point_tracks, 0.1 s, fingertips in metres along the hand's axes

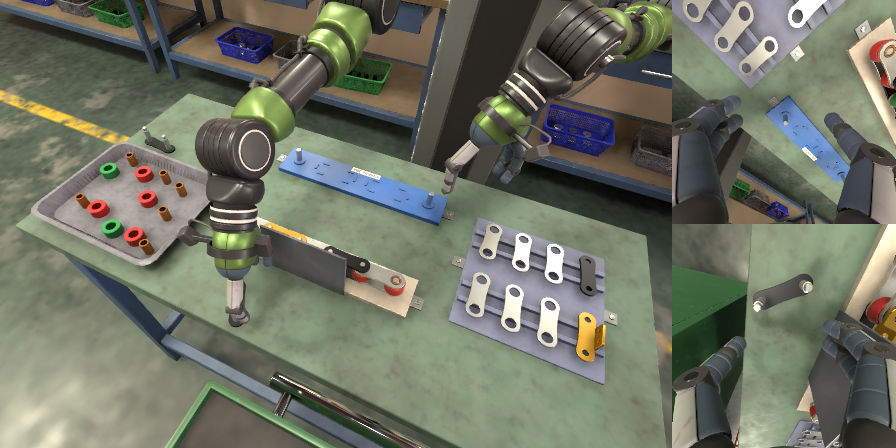R -135 99 584, 0 62 79, 13 -78 61, 85, tips 0 -52 146, 12 50 147, -12 50 147. L 242 -78 624, -2 62 78, -94 26 -22, 92, tips 0 55 146, 12 -54 146, -12 -54 147. Base. Camera 1439, 2 -62 -78
0: (235.6, 241.4, 0.490)
1: (242.1, 314.9, 0.551)
2: (259.6, 257.2, 0.616)
3 thumb: (0.000, -0.052, 0.146)
4 index: (0.012, 0.050, 0.147)
5 middle: (-0.012, 0.050, 0.147)
10: (501.8, 118.7, 0.530)
11: (447.3, 185.2, 0.611)
12: (502.8, 170.5, 0.636)
13 thumb: (0.000, 0.055, 0.146)
14 index: (0.012, -0.054, 0.146)
15 middle: (-0.012, -0.054, 0.147)
base: (0.000, 0.000, 0.000)

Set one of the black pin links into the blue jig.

0: (234.8, 241.1, 0.491)
1: (240.1, 314.9, 0.552)
2: (257.8, 257.2, 0.617)
4 index: (0.012, 0.051, 0.147)
5 middle: (-0.012, 0.051, 0.147)
10: (501.9, 118.8, 0.530)
11: (447.3, 185.3, 0.611)
12: (502.8, 170.5, 0.636)
15 middle: (-0.012, -0.054, 0.146)
